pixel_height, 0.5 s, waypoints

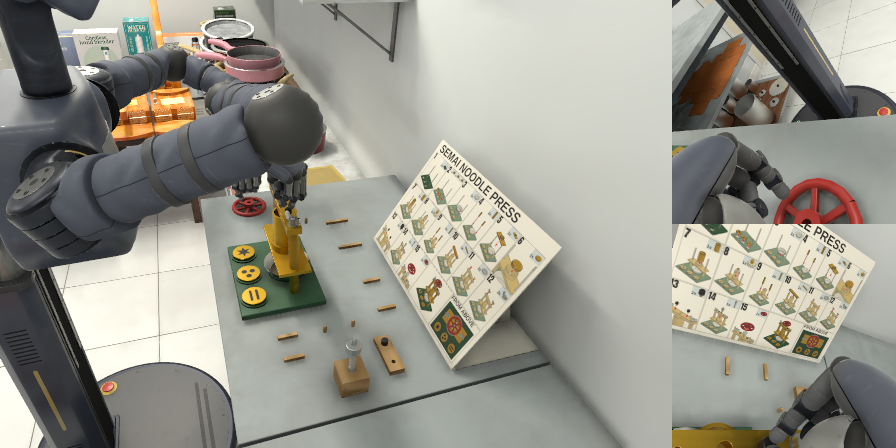R -77 505 792, 0 100 0, 98 0 -22, 0, tips 15 37 125, 16 54 126, 6 44 74, -10 40 66, -21 40 59. L -214 674 1099, 0 100 0, 55 0 84, 23, tips 15 -21 124, 15 -73 125, 6 -43 74, -10 -41 66, -21 -39 60. Base. Camera 726, 2 57 82, 100 -4 0

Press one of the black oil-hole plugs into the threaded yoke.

R287205212t502521493i503480493m500500497r500500498l500500498 L247191052500500500501t500500500i500500500m500500500r500500500l500500499 B500500500
